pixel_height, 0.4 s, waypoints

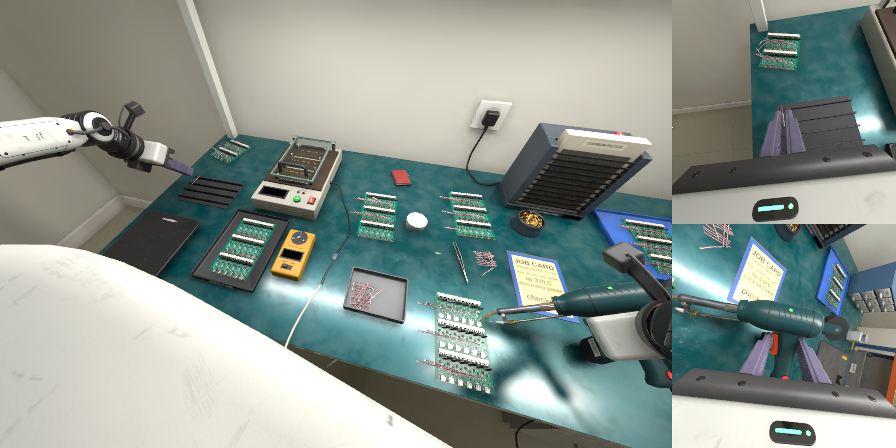R 465 399 123, 59 76 27, 80 -60 -4, 46. L -453 458 596, 14 82 55, 97 -1 -24, 7. Base. Head 27 50. Camera 519, 0 76 64, 100 0 0

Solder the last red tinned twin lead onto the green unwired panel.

R629326121501500499497 L188174041500499501502 B500500500 E499500
